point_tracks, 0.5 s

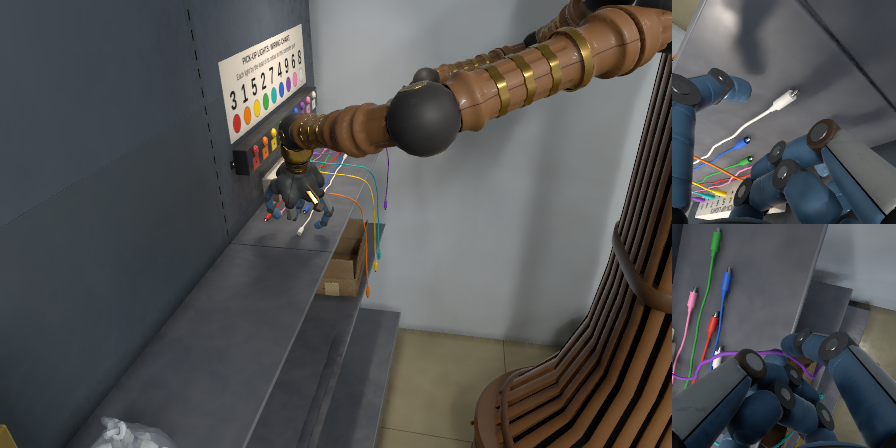R 172 -307 1778, -39 50 78, 57 79 -22, 0, tips 0 28 136, 10 0 178, 0 -24 92, -11 0 178. L -100 -15 1299, -5 66 75, -26 71 -65, 0, tips 0 -25 137, 54 0 179, 0 22 88, -54 0 179. Base. Camera 1641, -5 -88 -48
0: (399.6, 114.6, 1.684)
1: (381.5, 134.9, 1.780)
2: (384.8, 139.1, 1.775)
3: (0.000, 0.028, 0.136)
4: (0.010, 0.000, 0.178)
5: (0.000, -0.024, 0.092)
6: (-0.011, 0.000, 0.178)
10: (296.5, 184.0, 1.209)
11: (295.6, 219.8, 1.292)
12: (298.0, 214.4, 1.305)
13: (0.000, -0.025, 0.137)
14: (0.054, 0.000, 0.179)
15: (0.000, 0.022, 0.088)
16: (-0.054, 0.000, 0.179)
base: (0.000, 0.000, 0.000)

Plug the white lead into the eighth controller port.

3: (0.000, 0.035, 0.122)
4: (0.003, 0.000, 0.174)
5: (0.000, -0.023, 0.104)
6: (-0.003, 0.000, 0.174)
10: (296.5, 184.0, 1.209)
11: (295.6, 219.8, 1.293)
12: (298.0, 214.4, 1.306)
13: (0.000, -0.026, 0.135)
15: (0.000, 0.022, 0.089)
16: (-0.054, 0.000, 0.178)
